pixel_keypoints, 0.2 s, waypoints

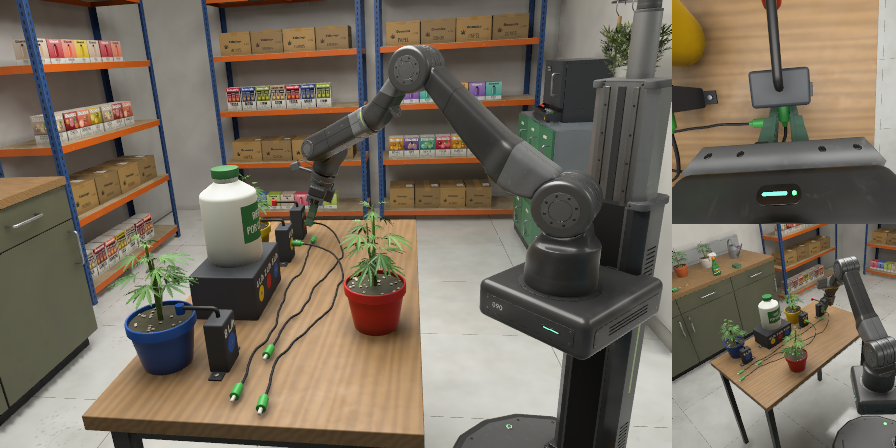R -77 -10 1480, -28 89 35, 13 -33 94, 15. Base. Camera 513, -5 -95 -32

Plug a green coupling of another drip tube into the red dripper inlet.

R485439500472497497474491503 B500500500
